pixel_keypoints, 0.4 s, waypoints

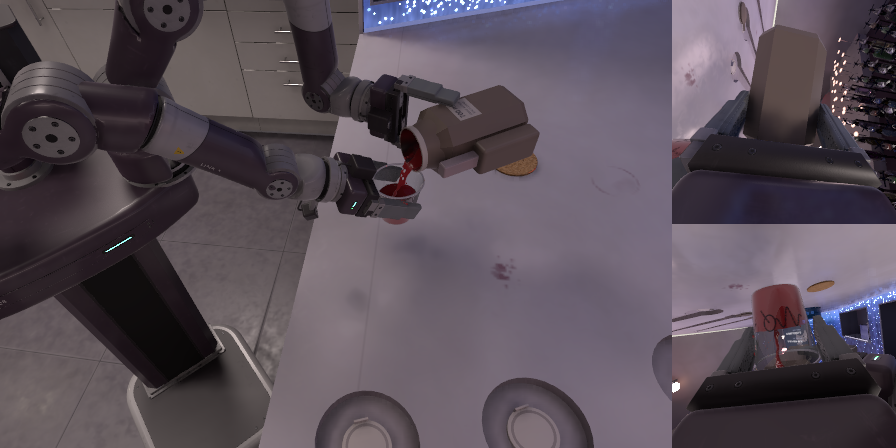R 110 -54 752, 88 9 46, -25 -74 62, 77. L 171 -154 707, 86 37 -37, -5 -64 -77, 92. Camera 683, -6 -64 -76

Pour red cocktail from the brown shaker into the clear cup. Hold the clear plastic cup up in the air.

R502436500573480502555422498 L543316496618313517601394499
